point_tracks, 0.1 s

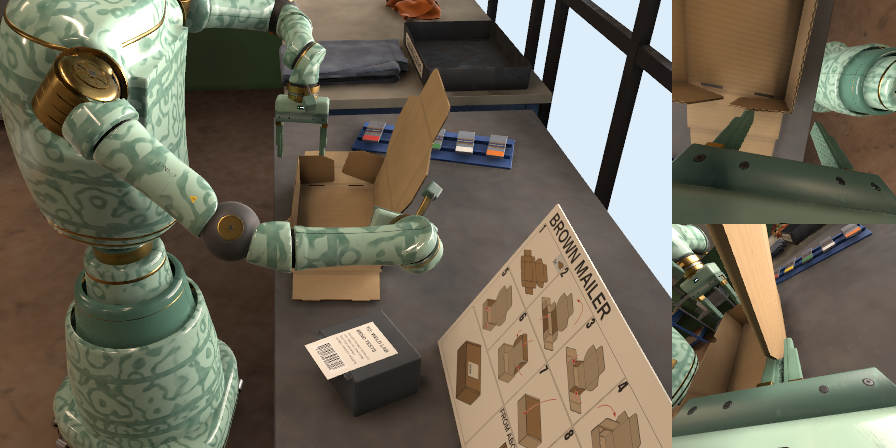R 106 -11 1324, -9 -21 97, 95 28 15, 3. L -77 -157 1543, -5 91 42, -100 -6 0, 80. Base. Camera 794, 0 -83 -55
0: (403.5, 231.3, 1.207)
1: (385.9, 215.5, 1.322)
2: (397.3, 218.9, 1.326)
10: (301.8, 97.4, 1.493)
11: (277.2, 150.0, 1.543)
12: (322.7, 152.6, 1.543)
base: (0.000, 0.000, 0.000)

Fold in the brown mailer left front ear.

0: (403.7, 230.6, 1.207)
1: (386.4, 216.1, 1.323)
2: (396.7, 219.1, 1.326)
10: (296.4, 105.2, 1.465)
11: (273.4, 159.8, 1.513)
12: (319.9, 160.9, 1.511)
